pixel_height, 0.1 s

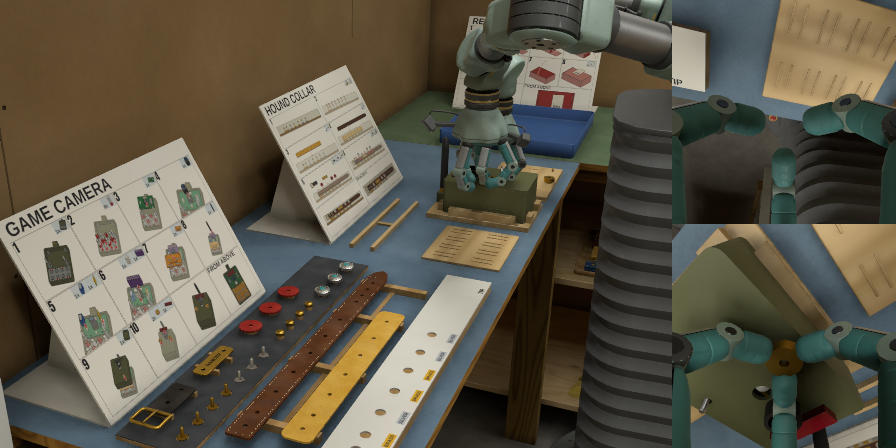R 319 576 1611, -1 100 1, -100 -1 6, 19, tips 0 -17 132, 16 8 132, -15 9 131. L 252 511 1405, 1 100 1, -33 0 94, 29, tips 0 23 133, 20 -11 133, -19 -11 133. Base. Camera 663, 0 38 92, 100 0 0

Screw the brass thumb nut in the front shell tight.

R490182086499554500485t500506497i490495494m509493494 L476186152500500500501t500501500i499499500m500500500 B500500500
